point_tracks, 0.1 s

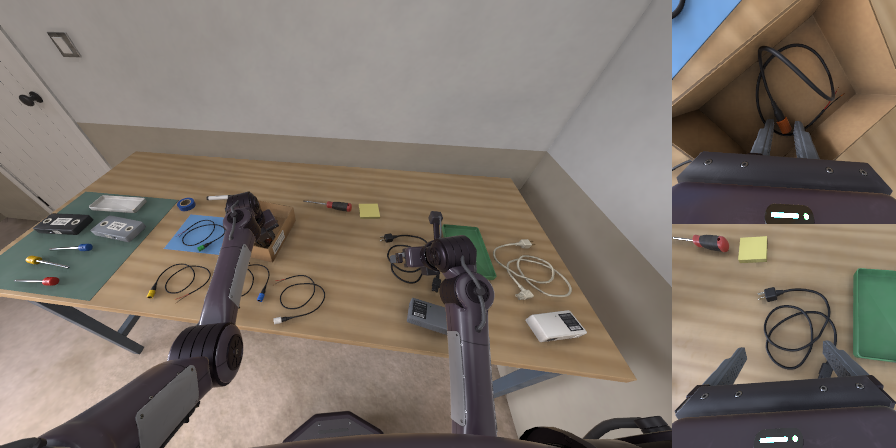R 221 95 680, -4 18 98, 100 -6 5, 110. L -232 54 822, 7 49 87, 85 -49 21, 28. Camera 656, 0 -69 -72
0: (431.9, 254.8, 0.562)
1: (390.6, 258.2, 0.676)
2: (435.7, 255.3, 0.683)
10: (254.1, 221.3, 0.718)
11: (273.3, 235.1, 0.827)
12: (260.5, 242.3, 0.817)

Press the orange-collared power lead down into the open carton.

0: (431.8, 254.8, 0.562)
1: (390.6, 258.3, 0.677)
2: (435.7, 255.3, 0.683)
10: (254.0, 221.7, 0.718)
11: (273.2, 235.4, 0.828)
12: (260.4, 242.6, 0.818)
